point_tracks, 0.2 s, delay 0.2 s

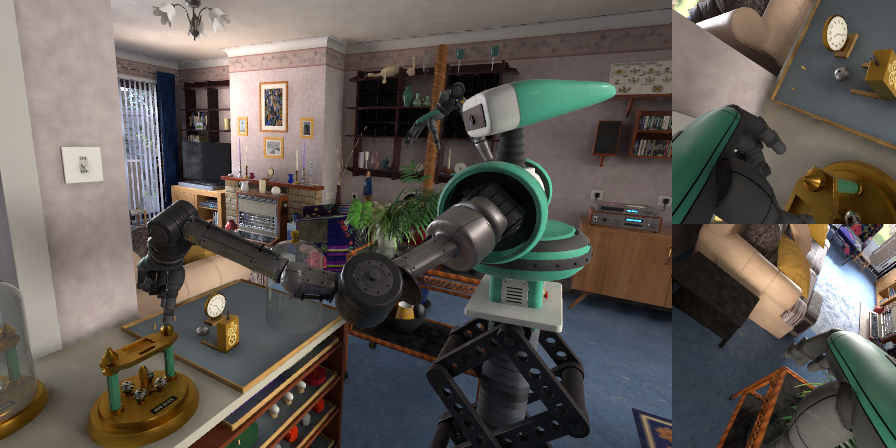R 325 -293 1385, -3 97 23, -85 -14 50, 96, tips 15 -12 123, 21 106 124, 4 106 125, -13 107 122, -28 104 102. L -333 166 724, -18 97 14, 47 21 -86, 44, tips 15 -4 125, 15 -82 125, 6 -43 75, -10 -40 66, -21 -39 59. Base. Camera 1332, 4 -97 -22
0: (424.5, 111.3, 1.358)
1: (437.2, 145.3, 1.356)
2: (407.1, 144.2, 1.414)
3: (0.015, -0.012, 0.123)
4: (0.021, 0.106, 0.124)
5: (0.004, 0.106, 0.125)
6: (-0.013, 0.107, 0.122)
7: (-0.028, 0.104, 0.102)
10: (172.0, 248.7, 0.706)
11: (165.9, 314.6, 0.696)
12: (163.6, 301.2, 0.751)
13: (0.015, -0.004, 0.125)
14: (0.015, -0.082, 0.125)
15: (0.006, -0.043, 0.075)
16: (-0.010, -0.040, 0.066)
17: (-0.021, -0.039, 0.059)
base: (0.000, 0.000, 0.000)

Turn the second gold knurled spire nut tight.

0: (424.4, 111.4, 1.358)
1: (437.1, 145.3, 1.356)
2: (407.0, 144.2, 1.415)
10: (182.5, 249.3, 0.724)
11: (168.7, 312.1, 0.709)
12: (161.6, 304.1, 0.740)
13: (0.015, -0.020, 0.125)
14: (0.015, -0.070, 0.125)
16: (-0.010, -0.040, 0.065)
